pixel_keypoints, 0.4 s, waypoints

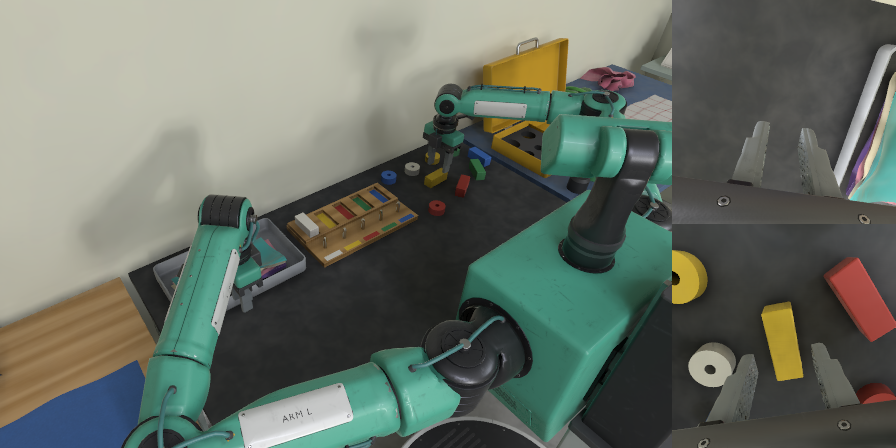R 306 -179 1478, 0 75 66, 64 51 -58, 47. L -181 144 952, 0 75 66, -60 -53 60, 26. Base. Camera 1748, 0 -76 -65

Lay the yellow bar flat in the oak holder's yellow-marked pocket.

R604374517589417516606432517 L398544500
